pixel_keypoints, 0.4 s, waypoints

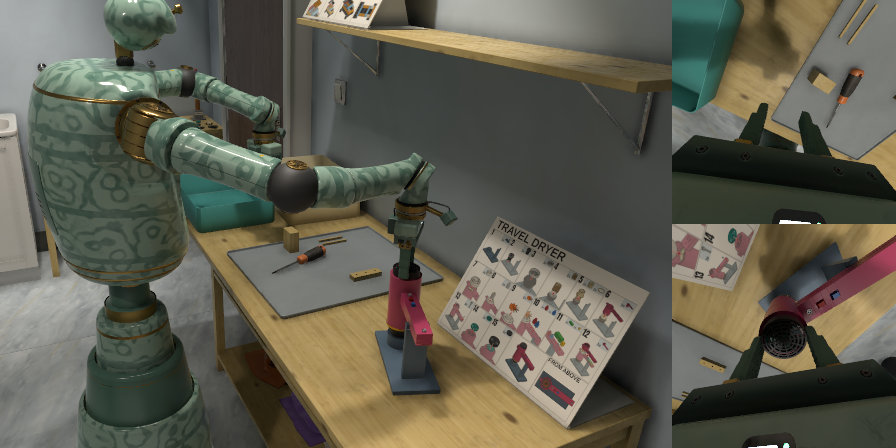R 154 93 1336, -3 92 38, -28 36 -89, 58. L -216 -131 1847, -3 93 37, 71 28 -65, 44. Base. Camera 792, 3 -93 -38

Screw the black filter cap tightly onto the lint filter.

R573486499573552497565572502 L428376500 B500500500
